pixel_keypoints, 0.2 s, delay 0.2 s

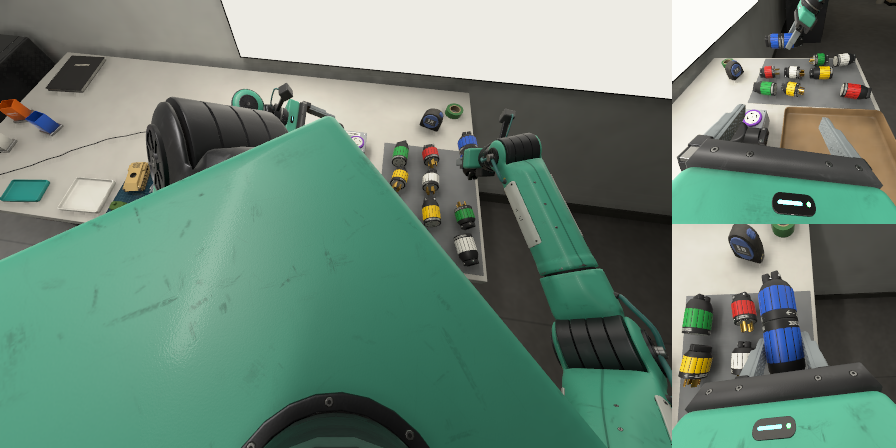R 391 -182 721, 10 -16 98, 99 0 -10, 49. L -23 -232 667, 89 17 42, -10 98 -19, 110. Camera 694, 0 -41 -91

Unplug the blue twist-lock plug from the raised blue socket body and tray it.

R653409446619414454640403451 L474331419512390434519339431
